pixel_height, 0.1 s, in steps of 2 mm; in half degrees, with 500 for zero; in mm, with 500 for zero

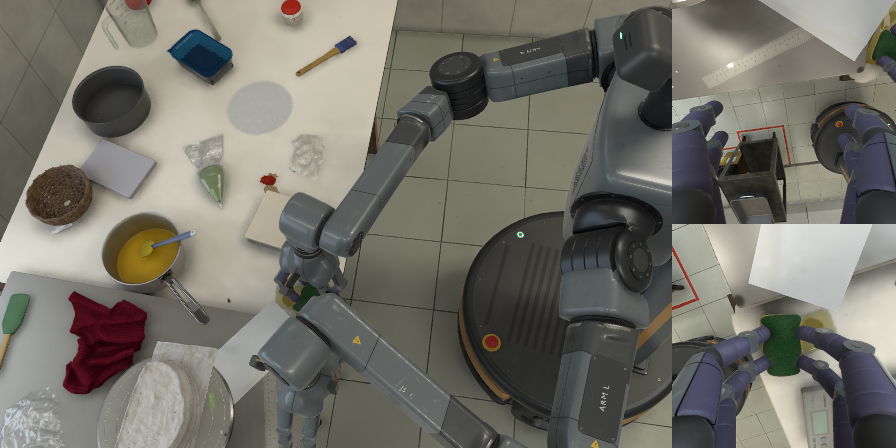R -178 1259 509, -10 99 -12, -88 -3 47, 33, tips 22 -26 176, 22 26 176, -22 26 176, -22 -28 176. L -149 1148 266, 0 100 0, 34 0 94, 151, tips 22 88 176, 22 -88 176, -22 -88 176, -22 88 176. Camera 1952, -9 88 47, 100 10 0

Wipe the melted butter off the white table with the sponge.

R302291345500500501485t500502500i500498499m500497499r500505499 L316397402500500500500
